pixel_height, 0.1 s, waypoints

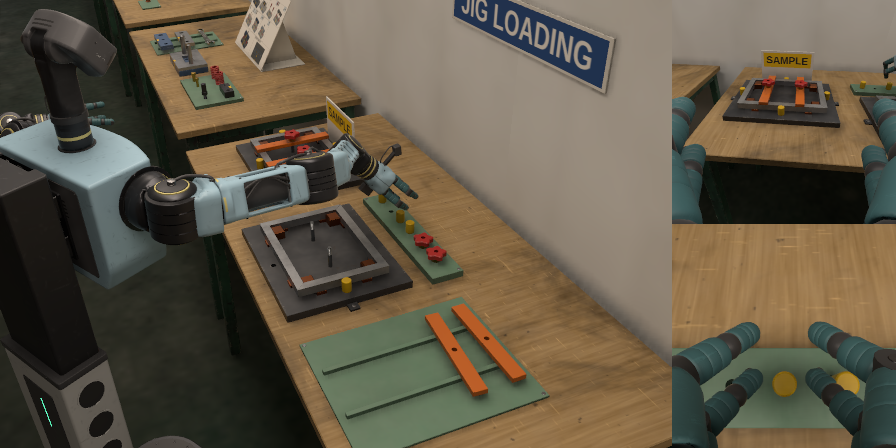R 135 882 1509, 65 72 26, 37 0 -93, 31, tips 19 -23 131, 19 24 131, -19 23 131, -19 -23 131. L -625 699 1640, 89 12 44, 44 -1 -90, 112, tips 19 66 131, 19 -66 131, -19 -66 131, -19 66 131. Base. Camera 966, -2 54 84, 100 4 0

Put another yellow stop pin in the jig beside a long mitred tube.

R404196081500499500501t500499500i500500500r500500500 L104119266500500500500
